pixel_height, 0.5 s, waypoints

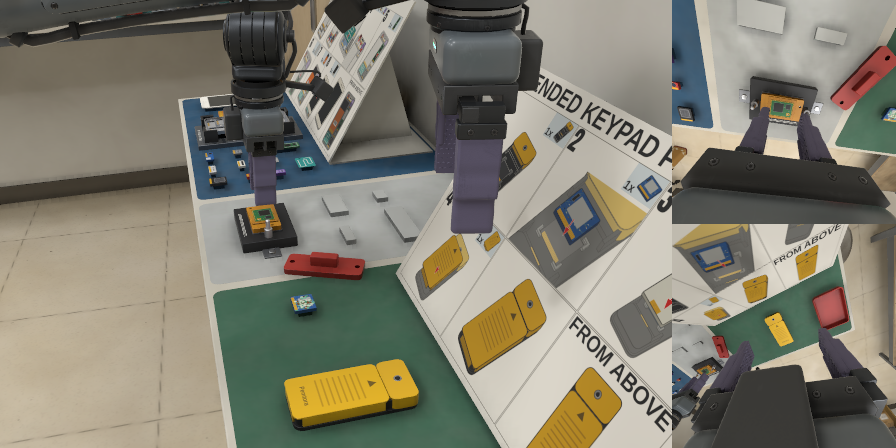R 92 227 477, 0 100 0, -2 0 -100, 94. L -111 404 852, -3 100 -1, 23 0 -97, 41. Base. Camera 475, -1 48 88, 100 2 0

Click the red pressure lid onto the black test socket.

R461184249 L320223064500546497489 B500500500
